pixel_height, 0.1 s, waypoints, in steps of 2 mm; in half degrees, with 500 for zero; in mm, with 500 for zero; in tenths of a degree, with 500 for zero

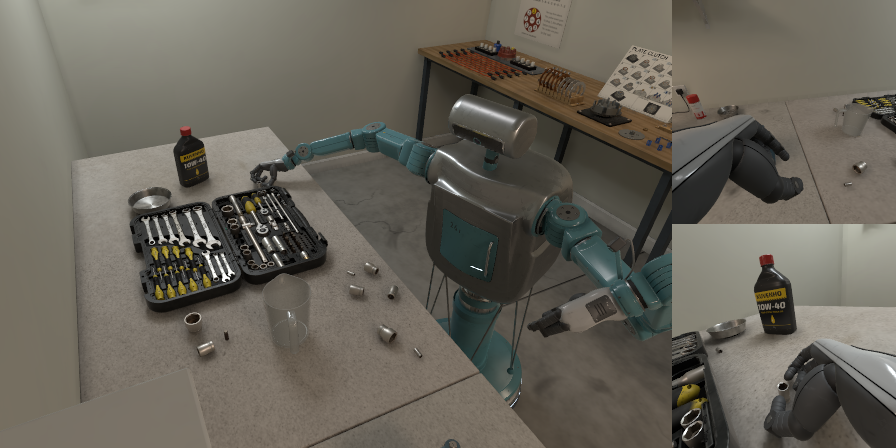R -294 944 1600, -45 62 -64, -83 -4 55, 15, tips 17 26 106, 17 68 108, 6 43 74. L 391 664 634, -36 79 50, 81 0 59, 17, tips 15 -24 124, 15 -70 126, 7 -43 74. Base. Camera 1807, 0 57 82, 100 -1 0

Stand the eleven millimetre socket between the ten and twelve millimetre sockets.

R257185431508497496501t500499500i500500500m500500500 L540320571500500500499t500500500i500501500m500500500 B500500500
